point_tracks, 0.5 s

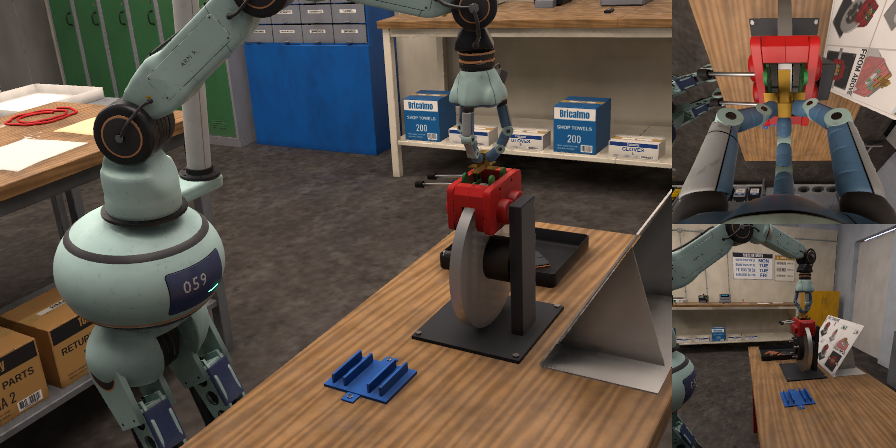R 248 -120 1393, 10 93 36, 43 29 -86, 11, tips 0 -15 146, 14 8 146, -8 5 144. Base. Camera 749, -10 -93 -36
0: (476.8, 84.3, 1.349)
1: (474.1, 151.4, 1.406)
2: (484.6, 155.3, 1.379)
3: (0.000, -0.015, 0.146)
4: (0.014, 0.008, 0.146)
5: (-0.008, 0.005, 0.144)
base: (0.000, 0.000, 0.000)

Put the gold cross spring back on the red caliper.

0: (477.7, 91.5, 1.352)
1: (476.8, 158.9, 1.404)
2: (483.5, 161.5, 1.387)
3: (0.000, -0.010, 0.144)
4: (0.009, 0.002, 0.143)
